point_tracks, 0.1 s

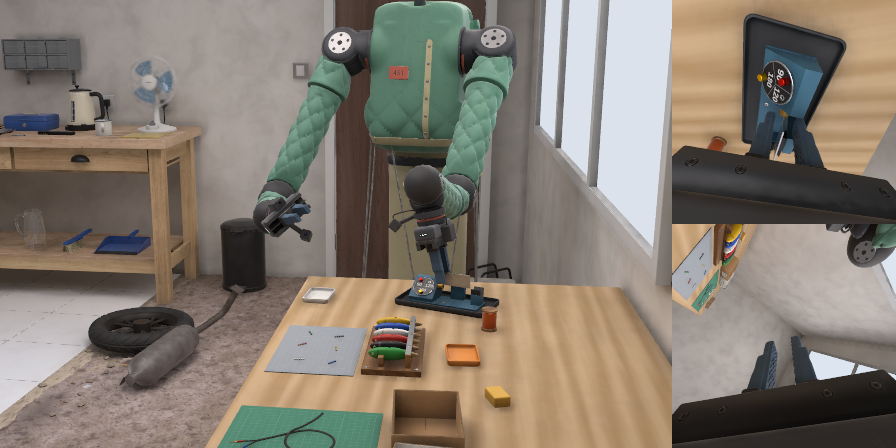R -81 -24 1878, 41 -2 -91, 69 -65 32, 20. L 238 116 1823, 22 97 10, 48 -19 86, 24. Camera 585, 0 -97 -22
0: (281.4, 214.5, 1.988)
1: (293.6, 218.3, 1.872)
2: (305.7, 207.1, 1.885)
10: (431.0, 222.8, 1.811)
11: (445.9, 272.9, 1.842)
12: (438.7, 277.8, 1.804)

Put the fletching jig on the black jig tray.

0: (281.3, 214.5, 1.988)
1: (293.4, 218.4, 1.872)
2: (305.8, 207.0, 1.885)
10: (430.2, 219.4, 1.811)
11: (445.0, 269.6, 1.841)
12: (437.8, 274.4, 1.804)
